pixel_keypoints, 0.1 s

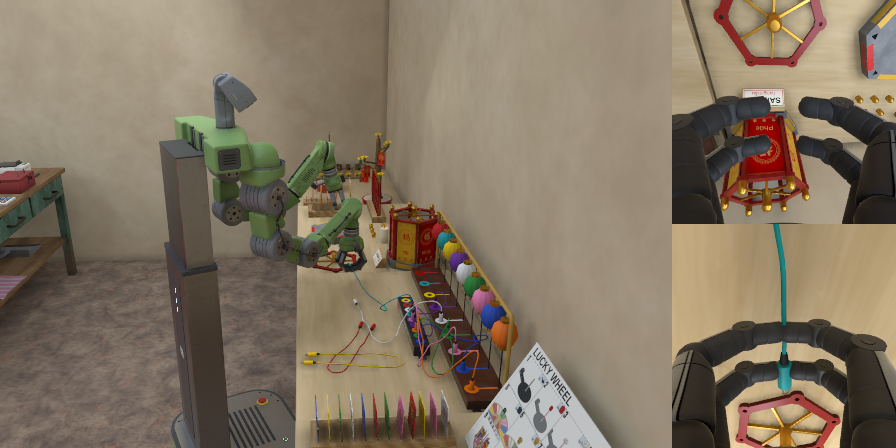R 59 181 2331, 0 94 34, -96 10 -26, 0, tips 19 -5 128, 18 4 129, -18 11 129, -18 -11 129. L 18 -73 2478, 25 84 48, -12 -46 88, 21, tips 19 18 131, 18 -18 131, -18 -19 131, -18 19 131. Base. Camera 1019, 0 -94 -34

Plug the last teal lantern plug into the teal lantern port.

R514524499516566499512567499t499520484i500470471m500468474r500531474 L496434500t500500500i500500500m500500500r500500500 B500500500
